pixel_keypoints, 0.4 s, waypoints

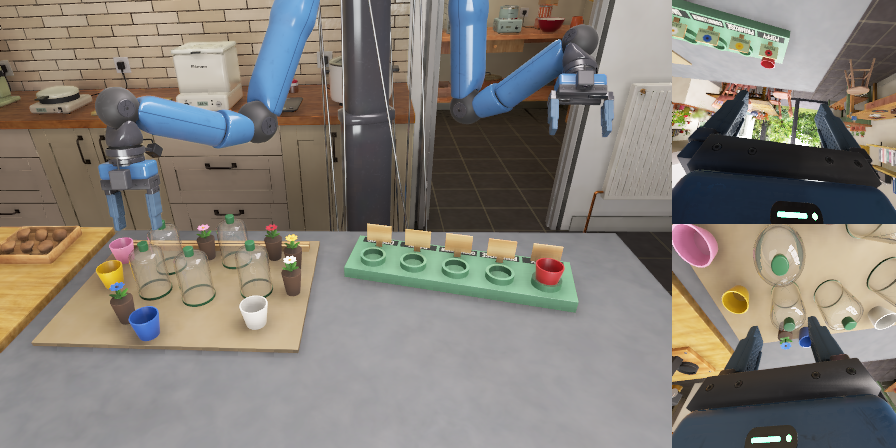R -396 -2 905, 3 95 31, 100 -2 -6, 64. L 525 -206 974, -15 95 -29, 97 9 -23, 94. Base. Camera 1487, -4 -87 -50

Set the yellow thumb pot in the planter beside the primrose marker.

R259433523252518526290518525 L741285500 B500500500
